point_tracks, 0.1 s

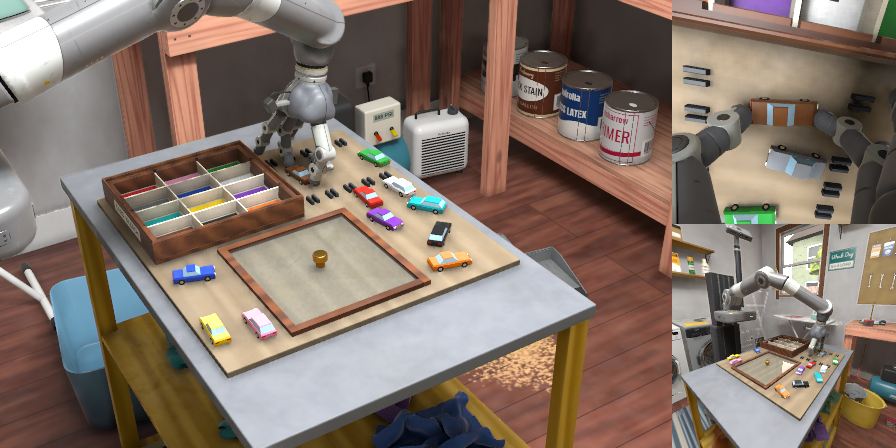R -66 -113 1860, -11 89 44, -60 -41 69, 62, tips 0 -44 176, 30 105 171, 0 41 178, -30 109 169. Base. Camera 914, -4 -85 -52
0: (306.7, 106.1, 1.807)
1: (313.2, 172.5, 1.832)
2: (288.8, 156.9, 1.888)
3: (0.000, -0.044, 0.176)
4: (0.030, 0.105, 0.171)
5: (0.000, 0.041, 0.178)
6: (-0.030, 0.109, 0.169)
base: (0.000, 0.000, 0.000)

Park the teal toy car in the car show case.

0: (307.7, 106.4, 1.808)
1: (313.5, 171.1, 1.838)
2: (291.1, 159.2, 1.881)
3: (0.000, -0.041, 0.175)
5: (0.000, 0.035, 0.177)
6: (-0.030, 0.110, 0.169)
base: (0.000, 0.000, -0.001)
